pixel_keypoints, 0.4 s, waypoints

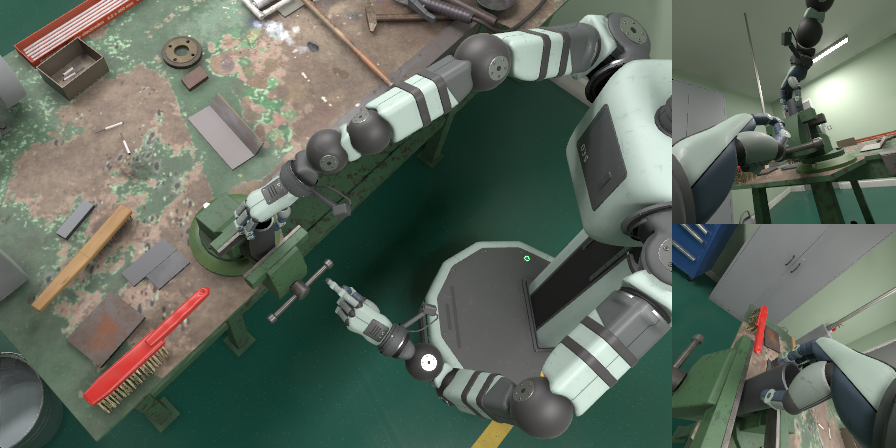R -128 10 1066, -20 50 84, -89 28 -37, 38, tips 13 15 104, 17 63 105, 3 68 105, -11 66 102. L 10 130 1152, -61 -51 60, 55 28 79, 0, tips 28 -66 79, 24 -92 102, 4 -34 53, -8 -32 49. Camera 2002, 5 -44 -90

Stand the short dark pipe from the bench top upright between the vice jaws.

R435451498443499499410514497t500499500i500501500m500502500r500502500 L538650503499594503494591503t500500500i500500500m500500500r500500500
